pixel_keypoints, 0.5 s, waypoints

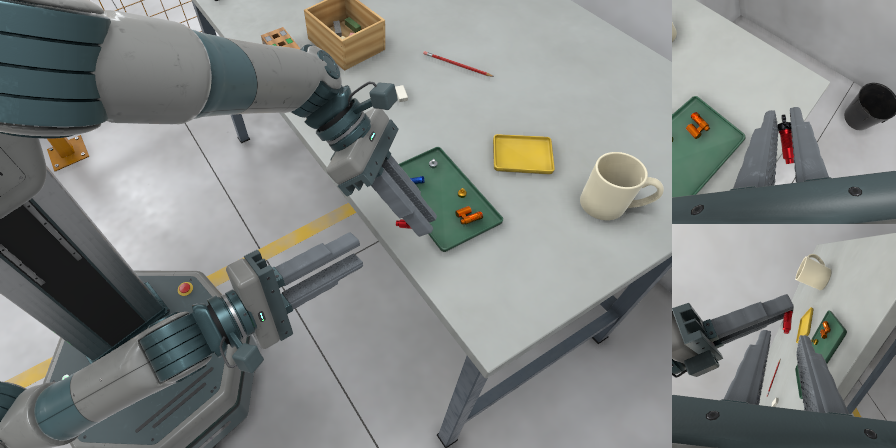R 20 41 717, 84 -43 33, 14 76 63, 30. L 127 -4 739, 63 68 36, -34 67 -66, 15. Camera 771, -8 -57 -82

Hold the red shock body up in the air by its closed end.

R462582524532504522535543521 L534408483579514479585501466
